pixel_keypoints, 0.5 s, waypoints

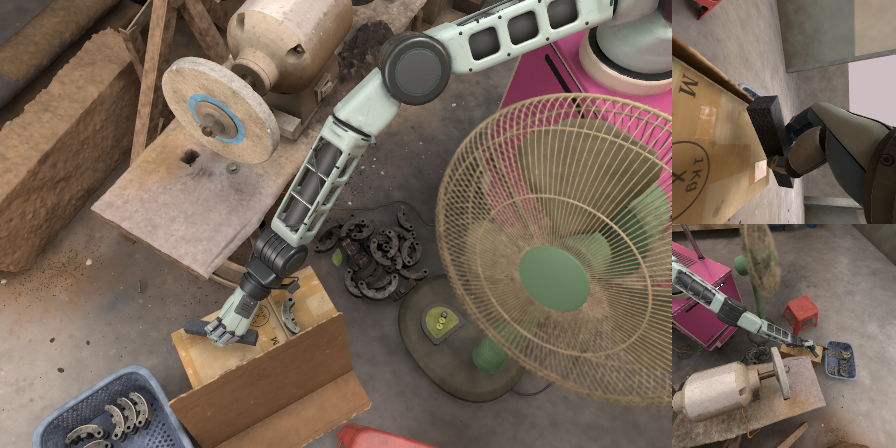R -231 220 1091, -63 45 63, -14 74 -66, 20, tips 13 22 104, 17 54 105, 4 55 105, -10 52 102, -23 52 92. Camera 1362, 1 -50 -87

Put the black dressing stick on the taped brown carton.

R419638525390659518387675527t499521492i500489497m500495498r500495498
